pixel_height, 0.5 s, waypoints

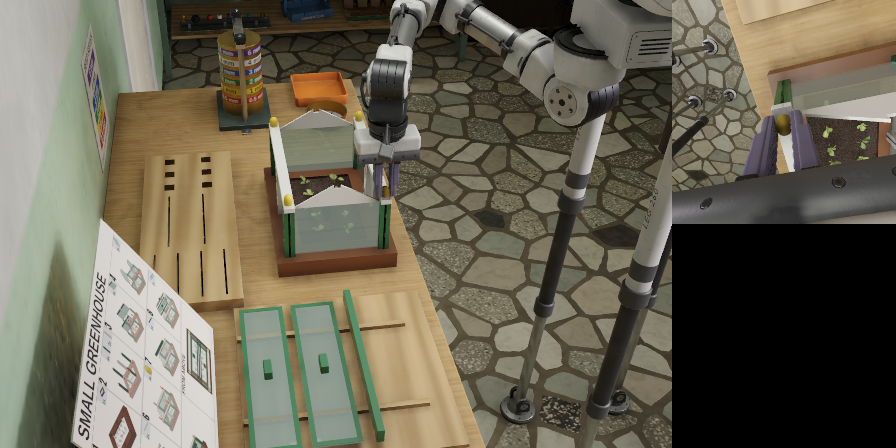R 101 842 1205, 2 100 1, -99 2 -15, 15. Base. Camera 1013, 1 61 79, 100 -1 0

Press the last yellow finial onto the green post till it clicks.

R385189169500500500513
